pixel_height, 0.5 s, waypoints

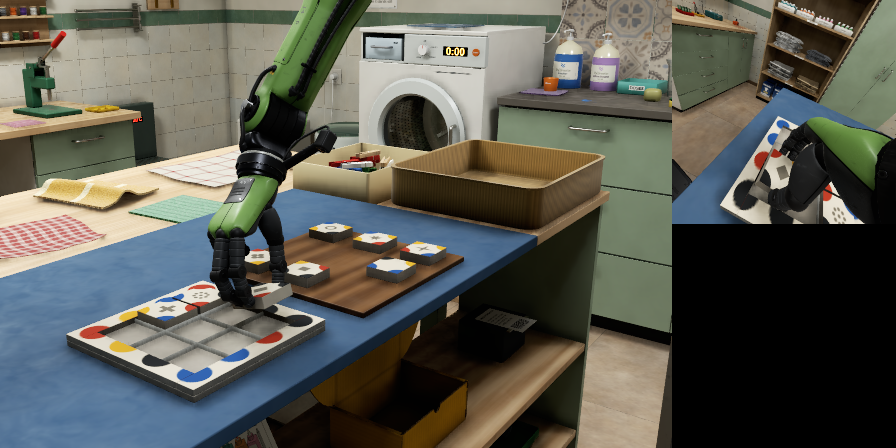R -93 348 872, 20 97 -12, -59 2 -81, 48, tips 15 16 124, 23 79 125, 6 79 125, -10 43 56. Base. Camera 411, 0 29 96, 100 0 0

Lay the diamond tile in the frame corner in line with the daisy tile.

R263309033515502521485t503530492i499483497m500484496r500500500 B500500500
